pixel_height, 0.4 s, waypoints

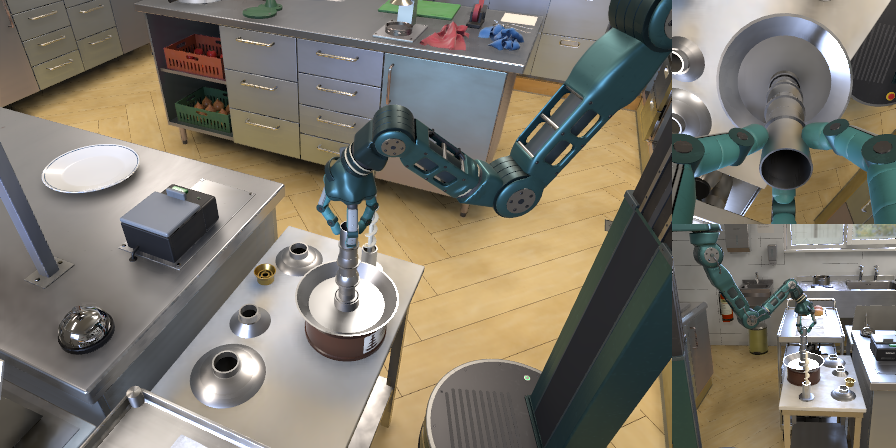R 34 597 724, 1 100 0, 90 -1 -43, 32, tips 0 -22 151, 21 12 152, -23 13 151. Base. Camera 881, 1 62 78, 100 -2 0

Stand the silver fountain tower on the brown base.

R347231282500500500541t500476502i521511504m483509502
